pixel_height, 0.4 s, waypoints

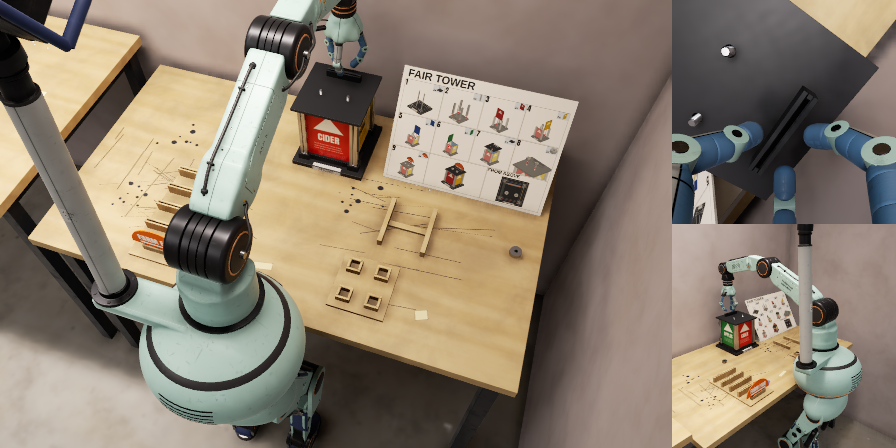R -1 1004 1185, -1 100 -5, 29 5 96, 35, tips 0 -27 146, 21 14 146, -21 13 145. Base. Camera 1252, -2 82 57, 100 2 0

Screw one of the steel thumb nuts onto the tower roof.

R314059280501463501508t500497501i505501501m496502501 B500500500
